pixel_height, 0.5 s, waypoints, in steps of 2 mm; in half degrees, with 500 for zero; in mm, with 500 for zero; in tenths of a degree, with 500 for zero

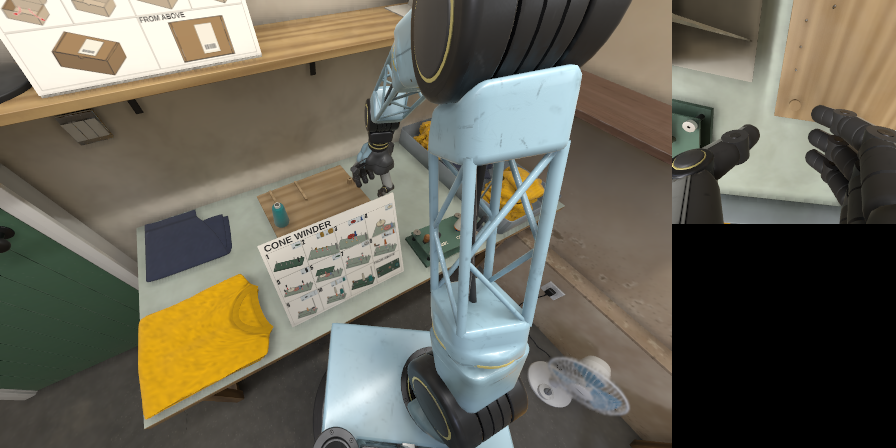R 131 629 631, 4 100 8, -60 -4 80, 58, tips 0 -41 176, 30 40 178, 0 40 178, -30 40 178. Base. Camera 1596, 0 81 59, 100 0 0

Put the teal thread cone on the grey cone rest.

R316190477505462496501t500500500i500500500m500500500r500500500 B500500500
